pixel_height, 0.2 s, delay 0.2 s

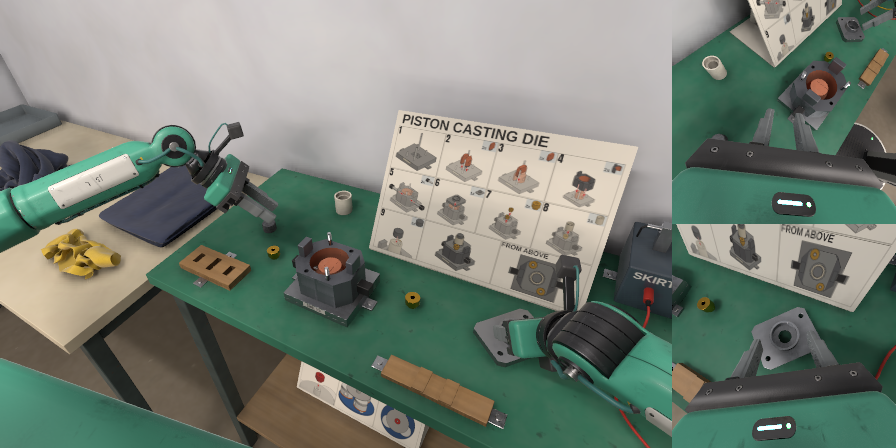R 251 569 426, -3 74 67, 100 0 4, 66. L -171 472 667, 68 73 0, 0 0 -100, 30. Base. Camera 622, -5 61 79, 100 9 0

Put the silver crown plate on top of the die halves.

R516328033 B500500500
